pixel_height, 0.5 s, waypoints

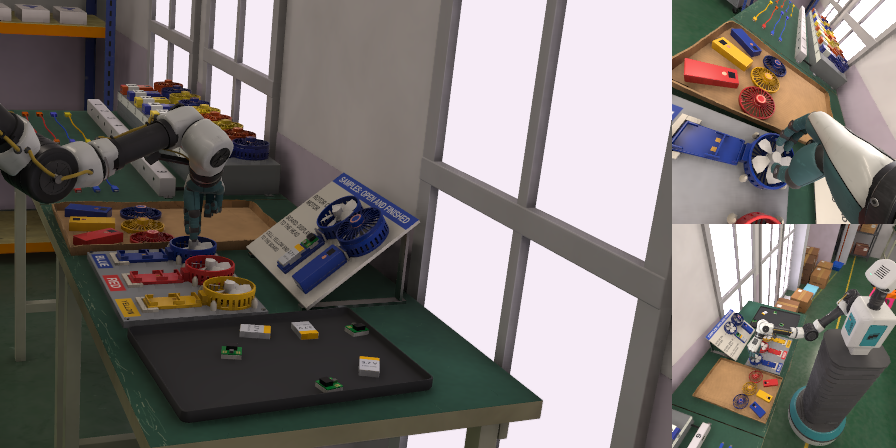R -227 578 1845, 0 100 0, -16 0 99, 26, tips 15 26 124, 24 67 125, 7 67 125, -10 40 66, -21 39 59. Base. Camera 645, 3 28 96, 100 -9 0

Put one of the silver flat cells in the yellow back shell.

R193228071499500500503t500496501i499506502m499497498r500500500l500500500 B500500500
